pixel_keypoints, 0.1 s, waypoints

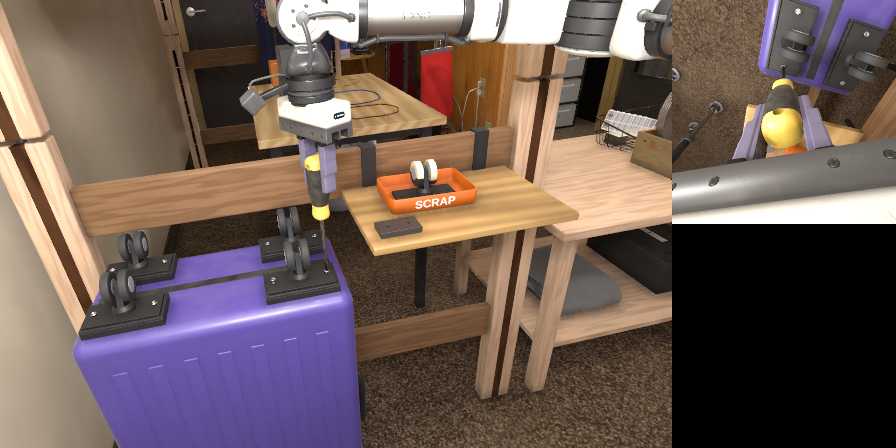R -24 -66 649, 8 87 48, -65 -32 69, 32. Base. Camera 1101, -7 -87 -48

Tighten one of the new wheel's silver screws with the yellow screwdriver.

R476316495482446493485428497 B500500500
